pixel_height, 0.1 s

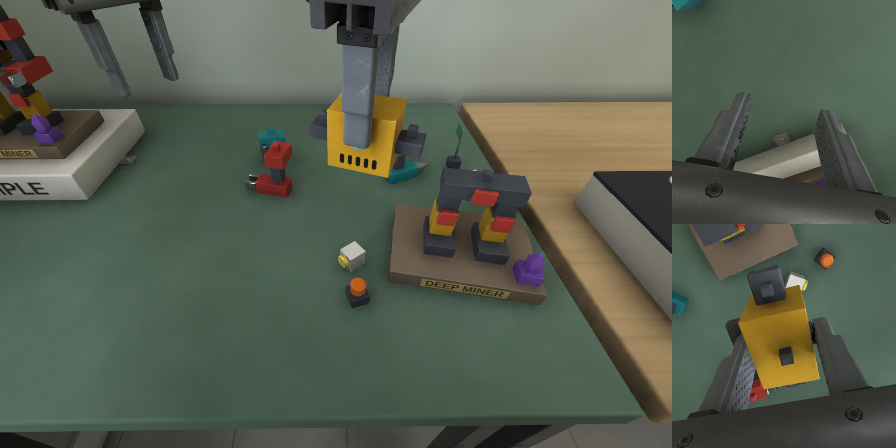R 26 121 250, 0 100 0, -35 0 -94, 44. L -226 140 391, -1 100 0, -61 0 -79, 50. Base. Head 8 45. Camera 298, 0 70 71, 100 0 0

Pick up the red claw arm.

R438103185500491500488 L176077155500534500500 B500500500
